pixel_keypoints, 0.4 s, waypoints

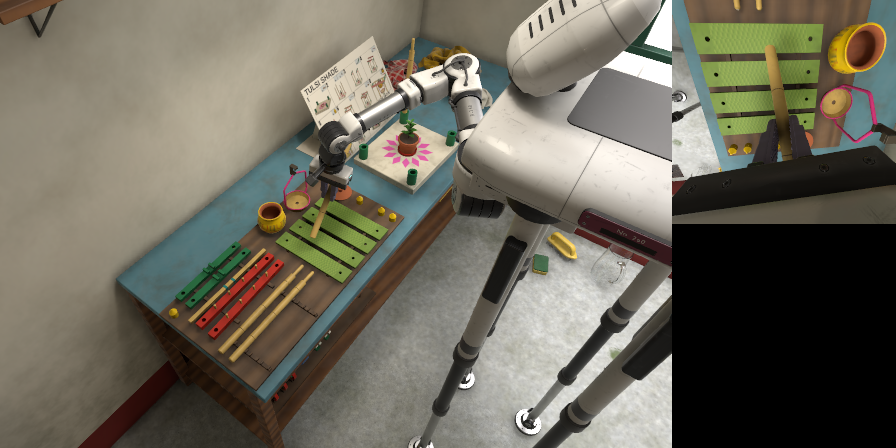R -21 -84 1410, -7 60 80, -91 -37 20, 16. Base. Camera 1189, -1 -65 -76

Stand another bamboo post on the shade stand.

R507366535512396546506393543 B500500500
